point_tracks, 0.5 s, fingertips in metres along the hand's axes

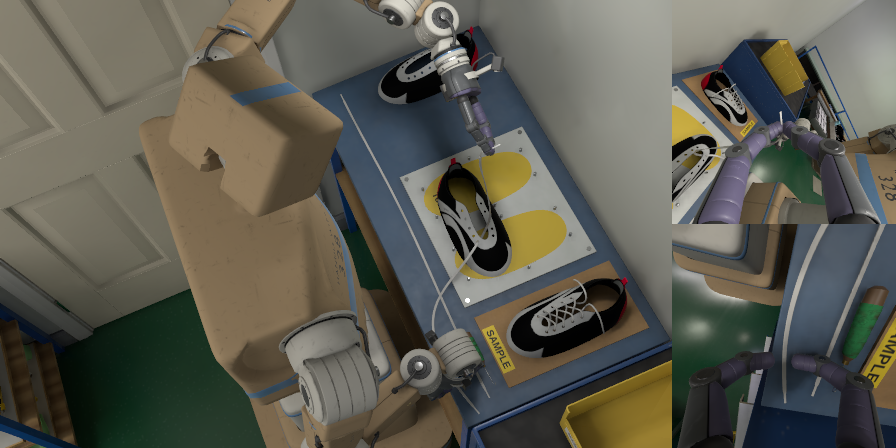R 241 323 1655, 12 41 90, 84 -52 12, 17, tips 0 -18 129, 0 15 129. L 267 -137 1448, 37 93 -7, -45 12 -89, 0, tips 0 5 147, 0 -7 148. Base. Camera 1660, -12 -41 -90
0: (455.2, 368.3, 1.546)
1: (447.0, 388.1, 1.652)
2: (462.1, 378.1, 1.657)
3 thumb: (0.000, -0.018, 0.129)
4 index: (0.000, 0.015, 0.129)
10: (460.2, 83.2, 1.456)
11: (484.6, 145.4, 1.439)
12: (487.8, 145.1, 1.457)
13 thumb: (0.000, 0.005, 0.147)
14 index: (0.000, -0.007, 0.148)
base: (0.000, 0.000, 0.000)

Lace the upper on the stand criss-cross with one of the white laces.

0: (455.1, 368.8, 1.548)
1: (447.2, 388.4, 1.655)
2: (462.0, 378.6, 1.659)
3 thumb: (0.000, -0.016, 0.129)
4 index: (0.000, 0.016, 0.130)
10: (460.2, 83.2, 1.456)
11: (484.6, 145.5, 1.439)
12: (487.8, 145.1, 1.457)
13 thumb: (0.000, -0.008, 0.141)
14 index: (0.000, 0.014, 0.137)
